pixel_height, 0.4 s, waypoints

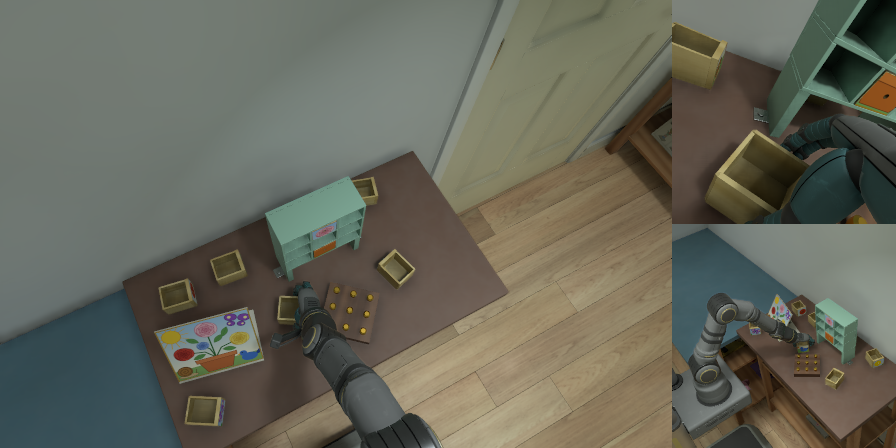R -61 1068 272, -28 96 2, 5 0 100, 61, tips 13 2 105, 20 76 106, 5 76 106. Base. Camera 1098, 2 91 41, 100 -2 0

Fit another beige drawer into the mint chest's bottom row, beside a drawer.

R302309028501499540501t500499500i500500500m500500500 B500500500
